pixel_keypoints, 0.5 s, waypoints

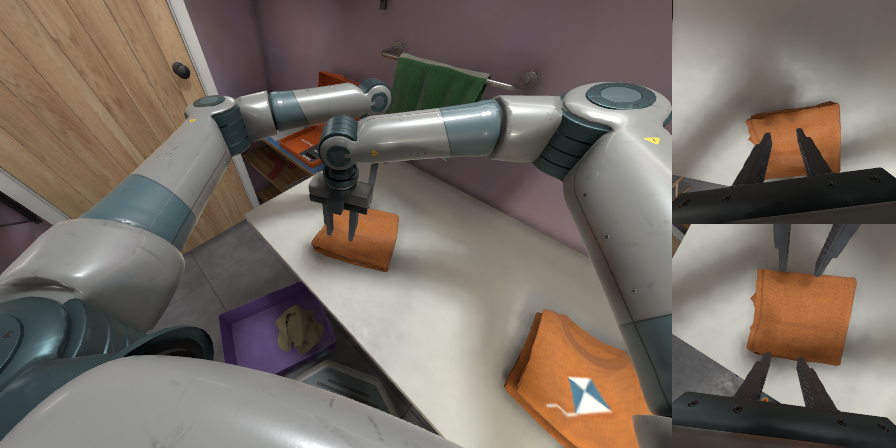R 13 22 587, 2 62 79, 94 26 -22, 47. L 72 -95 684, -5 75 66, 94 26 -22, 45. Base. Head 18 50. Camera 570, 0 -64 -77

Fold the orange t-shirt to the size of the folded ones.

R532476482512517485540530483 L550406485553465490529456491 B500500500
